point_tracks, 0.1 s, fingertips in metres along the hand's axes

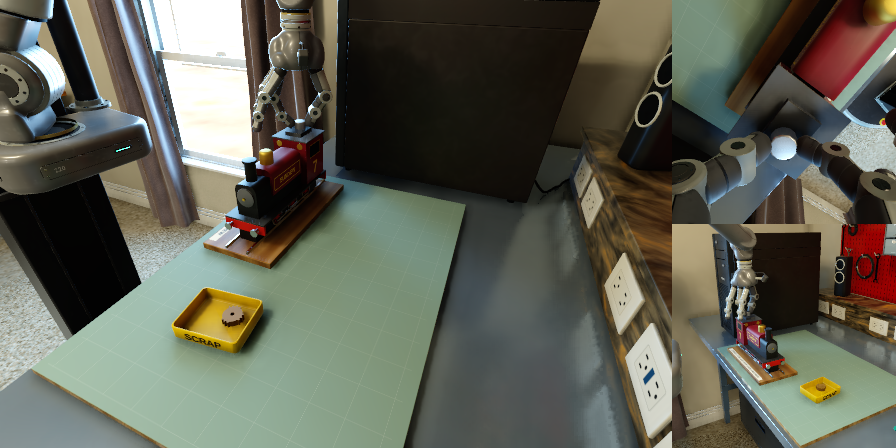R -82 -240 795, -2 83 55, -99 8 -15, 20, tips 0 -23 175, 30 94 176, 0 20 178, -30 95 176. Base. Camera 456, 2 -83 -55
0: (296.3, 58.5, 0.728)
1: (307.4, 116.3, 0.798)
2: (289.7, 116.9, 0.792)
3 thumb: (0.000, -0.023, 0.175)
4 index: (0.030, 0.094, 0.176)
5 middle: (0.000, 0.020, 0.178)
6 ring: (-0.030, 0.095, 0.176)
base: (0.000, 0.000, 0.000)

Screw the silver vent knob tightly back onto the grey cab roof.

0: (296.4, 58.1, 0.728)
1: (304.5, 115.9, 0.797)
2: (292.8, 116.5, 0.792)
5 middle: (0.000, 0.019, 0.177)
6 ring: (-0.030, 0.096, 0.175)
